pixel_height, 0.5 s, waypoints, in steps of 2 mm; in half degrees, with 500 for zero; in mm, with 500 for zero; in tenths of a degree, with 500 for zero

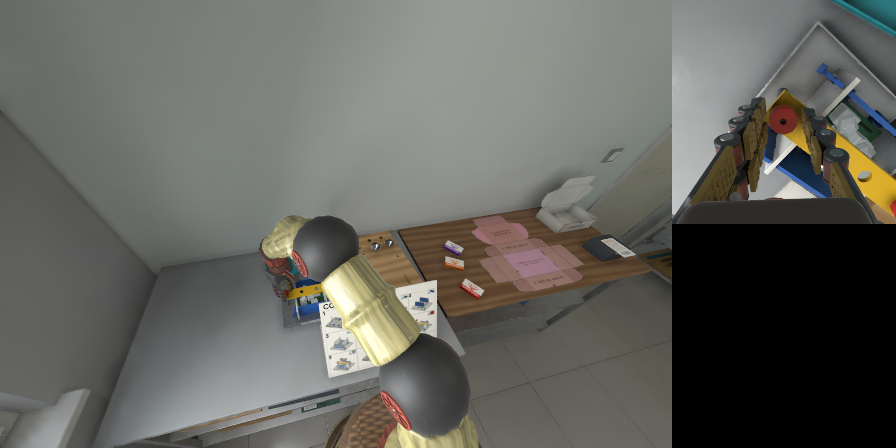R -201 858 490, 1 100 0, 57 0 82, 35. Base. Camera 1833, 0 70 72, 100 0 0

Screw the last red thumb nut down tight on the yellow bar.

R284291488500367500500 B500500500
